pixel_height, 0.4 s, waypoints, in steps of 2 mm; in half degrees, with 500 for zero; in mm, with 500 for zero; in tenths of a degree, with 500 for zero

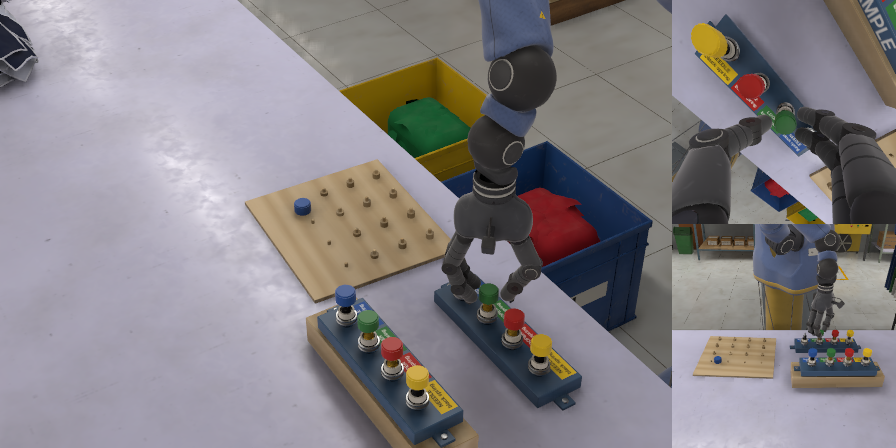R 182 1129 1254, 1 100 0, -97 1 26, 32, tips 0 -27 177, 15 27 179, -15 27 178. Base. Camera 2124, -3 62 78, 100 4 0

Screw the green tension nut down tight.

R489286497499449500486t500508500i500492499m500493500 B500500500
